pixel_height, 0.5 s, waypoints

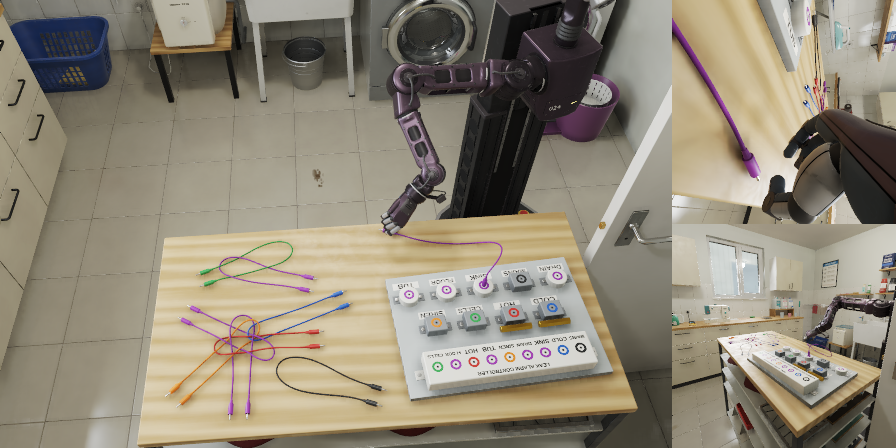R 108 1390 1063, -58 79 20, -33 0 -94, 12, tips 14 22 91, 14 57 92, 6 37 62, -8 34 56, -17 33 50. Base. Camera 1427, -2 79 61, 100 3 0

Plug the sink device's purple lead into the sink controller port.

R386225035500500501501t500500500i500501500m500500500r500500500l500500500 B500500500
